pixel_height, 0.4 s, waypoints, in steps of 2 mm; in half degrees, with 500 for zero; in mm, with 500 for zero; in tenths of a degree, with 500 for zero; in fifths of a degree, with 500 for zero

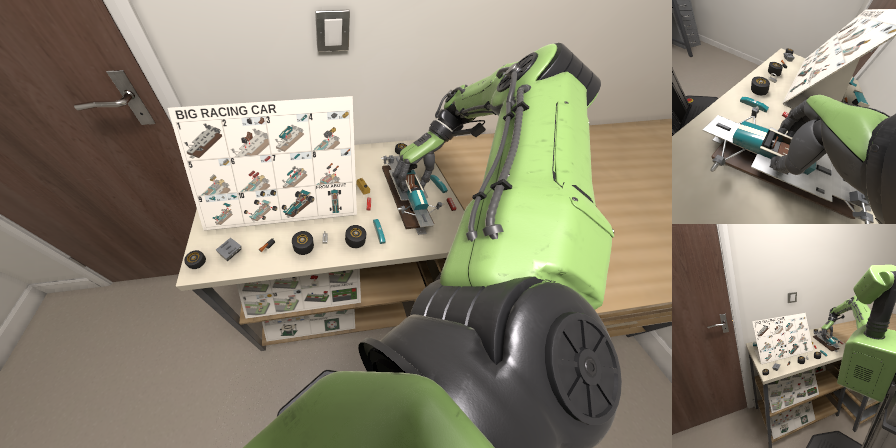R 214 479 511, 5 96 -27, -99 1 -14, 34, tips 15 22 124, 24 70 125, 7 70 125, -10 43 55. Base. Head -38 52. Camera 544, 0 79 61, 100 0 0

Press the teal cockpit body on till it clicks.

R412184032500500500508t500496500i500503500m500506500r500500500 B500500500
